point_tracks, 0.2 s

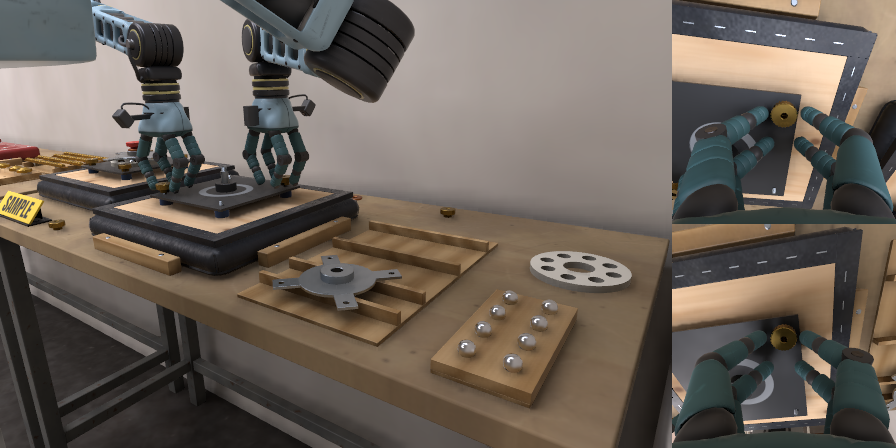R -103 -80 829, 2 96 29, 72 19 -67, 33, tips 19 -25 130, 19 24 130, -19 20 129, -19 -20 129. L -282 -73 832, 3 96 29, -86 -13 50, 33, tips 19 25 130, 19 -24 131, -19 -19 128, -19 19 129. Base. Camera 255, -3 -95 -30
0: (270.9, 104.8, 0.794)
1: (265.6, 174.7, 0.847)
2: (285.2, 178.6, 0.812)
3: (0.019, -0.025, 0.130)
4: (0.019, 0.024, 0.130)
5: (-0.019, 0.020, 0.129)
6: (-0.019, -0.020, 0.129)
10: (162.6, 109.1, 0.798)
11: (161.1, 179.3, 0.845)
12: (182.2, 181.8, 0.819)
13: (0.019, 0.025, 0.130)
14: (0.019, -0.024, 0.131)
15: (-0.019, -0.019, 0.128)
16: (-0.019, 0.019, 0.129)
base: (0.000, 0.000, 0.000)

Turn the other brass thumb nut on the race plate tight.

0: (271.2, 104.7, 0.794)
1: (265.5, 174.7, 0.847)
2: (285.8, 178.5, 0.811)
3: (0.019, -0.024, 0.131)
4: (0.019, 0.025, 0.130)
5: (-0.019, 0.025, 0.131)
6: (-0.019, -0.026, 0.131)
10: (162.4, 108.9, 0.798)
11: (160.5, 179.1, 0.845)
12: (182.3, 181.5, 0.819)
13: (0.018, 0.025, 0.131)
15: (-0.019, -0.025, 0.131)
16: (-0.019, 0.025, 0.130)
